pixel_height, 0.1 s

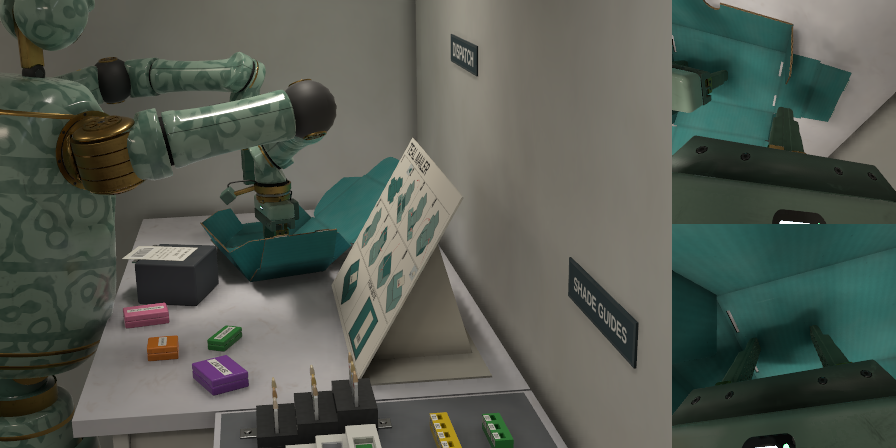R -134 595 1867, 0 100 0, -34 0 94, 70. L -193 471 2028, 0 100 1, -35 -1 94, 0. Base. Camera 610, -1 27 96, 100 3 0

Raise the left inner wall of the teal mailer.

R276264004500500500501 L247180128499500500540 B500500500
